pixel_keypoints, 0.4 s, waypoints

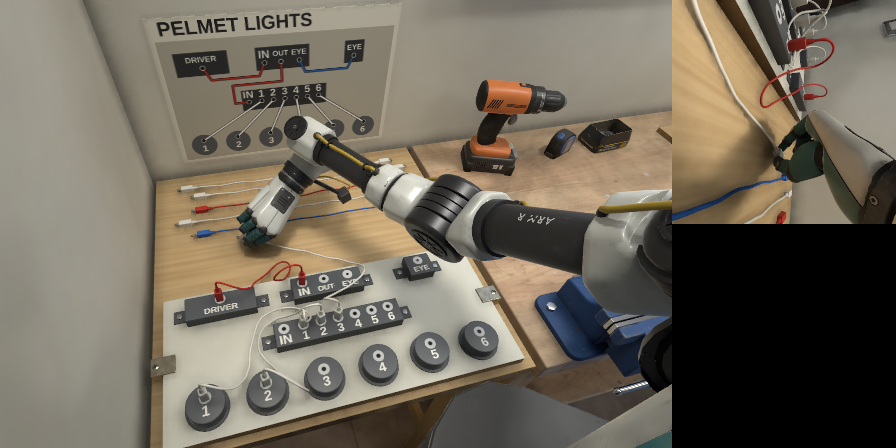R -173 27 844, -68 44 58, -16 69 -71, 1, tips 15 35 124, 16 58 125, 7 44 71, -10 40 63, -21 39 57. Base. Camera 677, 4 -67 -74

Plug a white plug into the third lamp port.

R453448448413494443410500445t501506498i501494498m500500495r500501497l500501497 B500500500
